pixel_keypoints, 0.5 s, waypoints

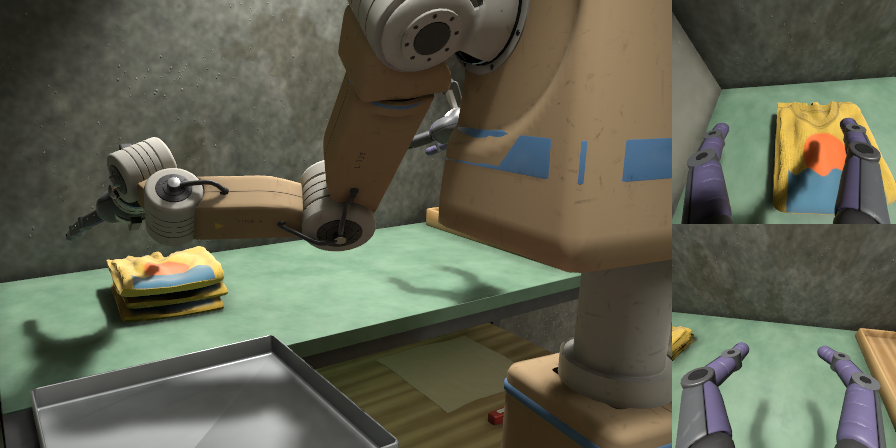R 144 -134 1125, -54 25 80, 80 -13 58, 81, tips 0 -50 147, 0 48 147. L -339 9 963, -41 33 85, 88 -10 46, 126, tips 0 75 146, 0 -74 147. Base. Camera 1175, 1 -97 -24

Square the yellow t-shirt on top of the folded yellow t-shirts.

R621355500546395487603388511t500475500i500526499 L307432477343471480247484478t500500500i500500500 B500500500
